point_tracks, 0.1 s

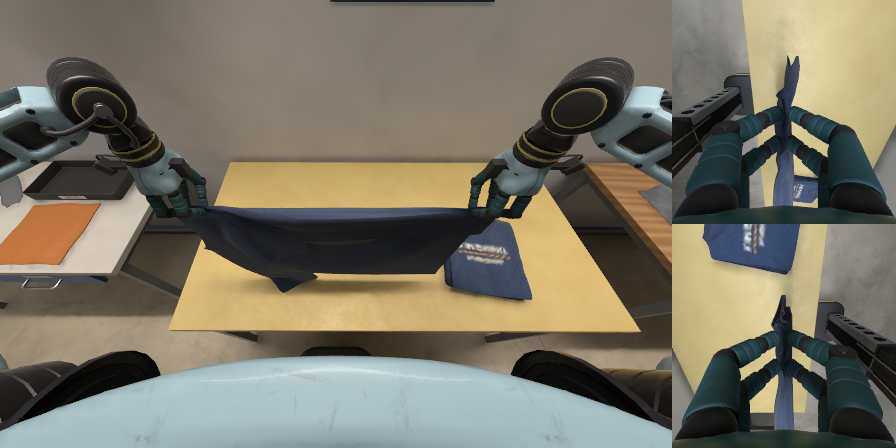R 301 -32 454, 1 54 84, 0 84 -54, 2, tips 18 -10 129, 19 9 129, -19 8 129, -19 -10 130. L -291 -33 455, 0 55 84, 0 -84 55, 2, tips 19 10 129, 19 -8 128, -19 -8 129, -19 8 129. Base. Head 0 57. Camera 831, 0 -54 -84
0: (525.0, 161.4, 0.353)
1: (481.4, 202.8, 0.460)
2: (485.4, 211.6, 0.448)
3: (0.018, -0.010, 0.129)
4: (0.019, 0.009, 0.129)
5: (-0.019, 0.008, 0.129)
6: (-0.019, -0.010, 0.130)
10: (150.9, 161.0, 0.354)
11: (193.6, 202.7, 0.461)
12: (189.8, 211.4, 0.449)
13: (0.019, 0.010, 0.129)
14: (0.019, -0.008, 0.128)
15: (-0.019, -0.008, 0.129)
16: (-0.019, 0.008, 0.129)
base: (0.000, 0.000, 0.000)
head: (-0.001, 1.000)

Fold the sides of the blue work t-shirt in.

0: (511.7, 161.1, 0.381)
1: (473.2, 200.6, 0.487)
2: (476.4, 208.0, 0.476)
3: (0.018, 0.016, 0.113)
4: (0.019, -0.026, 0.102)
5: (-0.019, -0.028, 0.101)
6: (-0.019, 0.027, 0.101)
10: (164.0, 161.0, 0.382)
11: (201.4, 200.3, 0.488)
12: (198.4, 207.7, 0.477)
13: (0.019, -0.015, 0.113)
14: (0.019, 0.027, 0.102)
15: (-0.019, 0.027, 0.102)
16: (-0.019, -0.027, 0.102)
head: (-0.003, 1.000)
